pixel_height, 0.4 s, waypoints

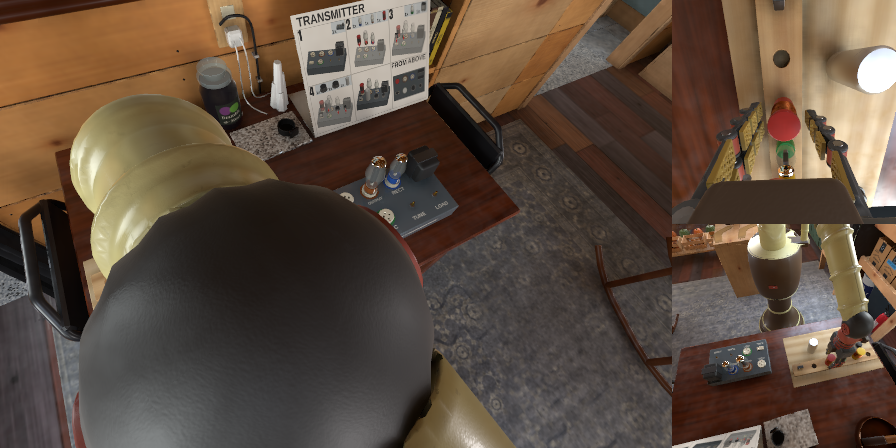R -226 622 285, 1 100 0, 48 -1 -88, 56. Camera 707, 9 89 44, 100 -10 0

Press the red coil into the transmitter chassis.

R203229080500500500500
